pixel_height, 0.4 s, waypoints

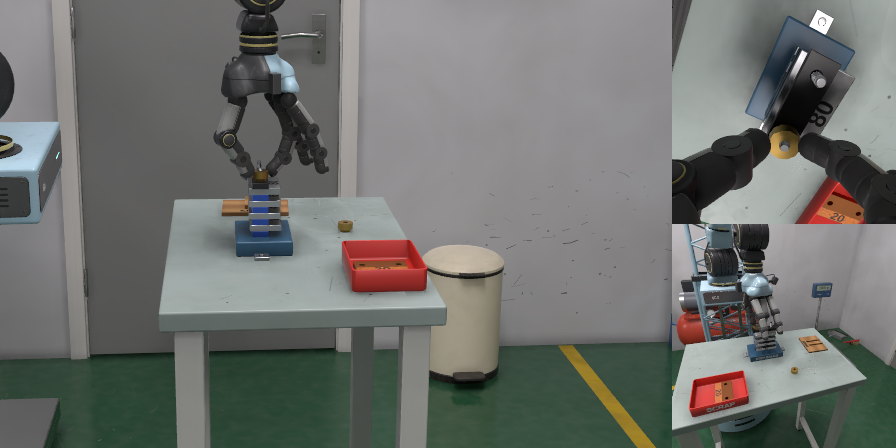R -115 391 1729, 0 100 0, 88 -1 48, 20, tips 0 -22 175, 30 98 175, 0 21 177, -30 95 176. Camera 533, 0 27 96, 100 -1 0

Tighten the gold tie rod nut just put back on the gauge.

R258163142500580500485t500508498i500500500m500486495r500500500
